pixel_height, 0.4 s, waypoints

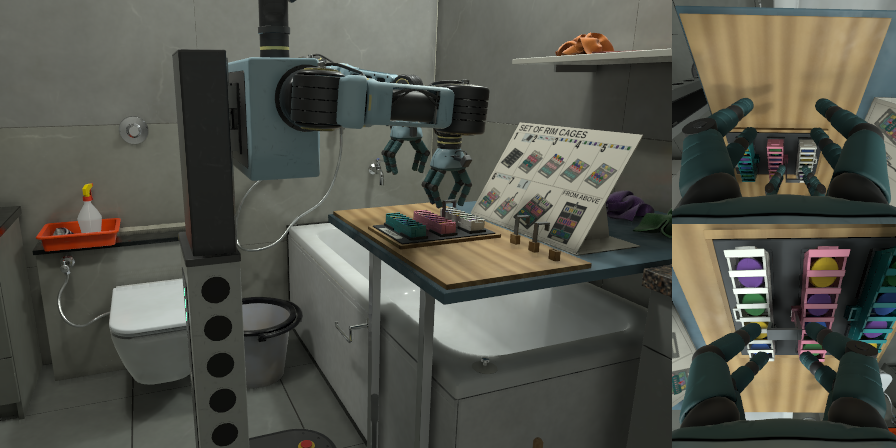R 278 289 1327, 0 100 3, -94 1 -34, 45, tips 18 -31 131, 19 30 131, -19 26 130, -19 -26 130. L 193 232 1491, 0 100 0, 94 0 35, 64, tips 19 40 131, 19 -40 131, -19 -40 131, -19 39 131. Base. Camera 380, 0 26 97, 100 0 0

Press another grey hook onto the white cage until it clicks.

R457189120500500500499t500501500i500500500m500504501r500497500 L404167148499500501501i500500500m500500500r500500500 B500500500
